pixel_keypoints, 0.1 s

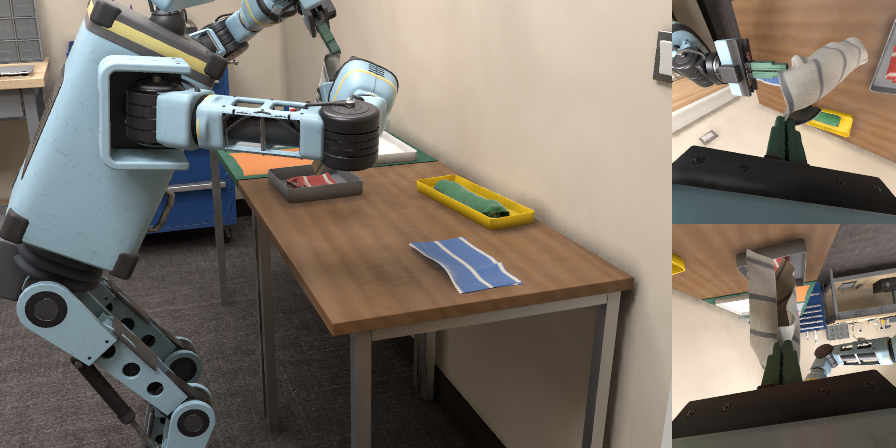R -1 -264 1716, -24 9 97, -95 19 -25, 2. L -3 -394 1762, 46 87 -20, 6 20 98, 2. Base. Camera 1381, -1 -94 -34

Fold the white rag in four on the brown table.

R515294495504317495498320496 L476175499498243499498239503 B500500500
